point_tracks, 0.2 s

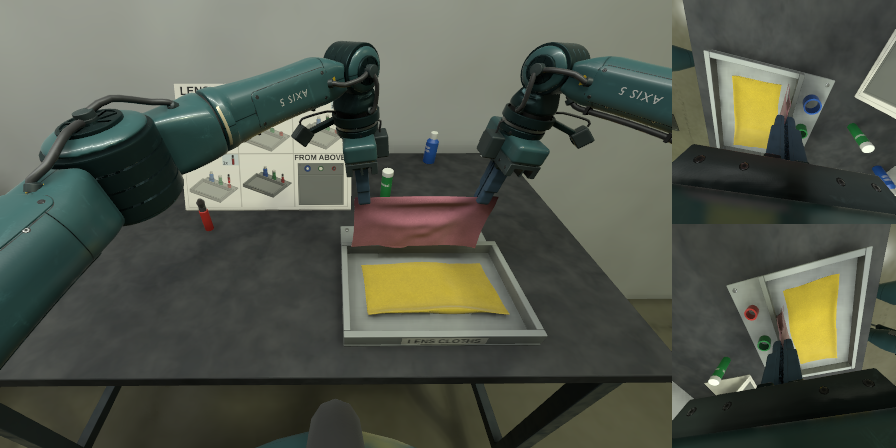R 260 -51 550, -14 74 65, 0 66 -75, 2. L 49 -50 550, 14 76 63, 0 -64 77, 2. Base. Head 0 41. Camera 498, 0 -75 -66
0: (518.3, 130.6, 0.472)
1: (480.3, 190.6, 0.559)
2: (484.8, 198.1, 0.542)
10: (356.3, 129.7, 0.474)
11: (362.4, 191.0, 0.558)
12: (363.3, 198.2, 0.541)
base: (0.000, 0.000, 0.000)
head: (-0.001, 0.715)

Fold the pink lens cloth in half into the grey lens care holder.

0: (530.9, 129.4, 0.475)
1: (491.3, 188.9, 0.563)
2: (496.6, 197.0, 0.544)
10: (369.4, 129.6, 0.478)
11: (373.4, 189.9, 0.564)
12: (374.8, 197.5, 0.545)
